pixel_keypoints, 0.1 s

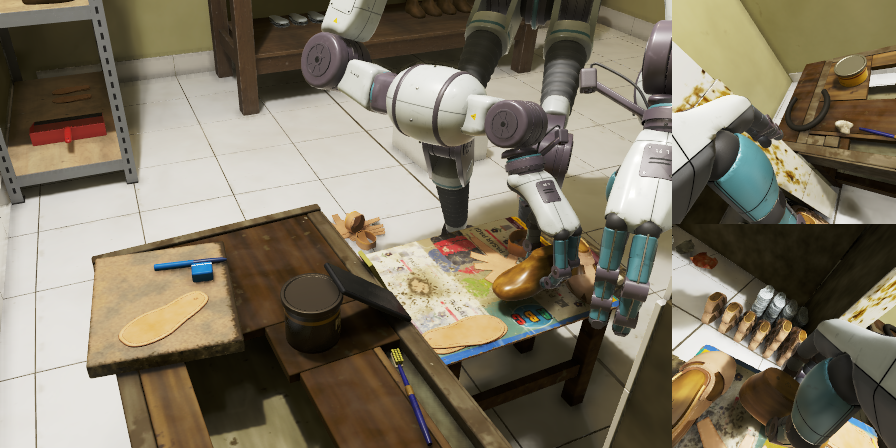R 363 73 1094, 1 84 55, 32 52 -79, 43, tips 21 25 153, 30 87 154, 5 90 155. L 318 61 719, 0 83 55, 40 -51 76, 119, tips 21 13 152, 30 -130 154, 6 -130 154. Camera 1072, 0 -83 -55

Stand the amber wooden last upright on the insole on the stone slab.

R719466495698543490714566501t502519496i499488497m501491497 L802443500
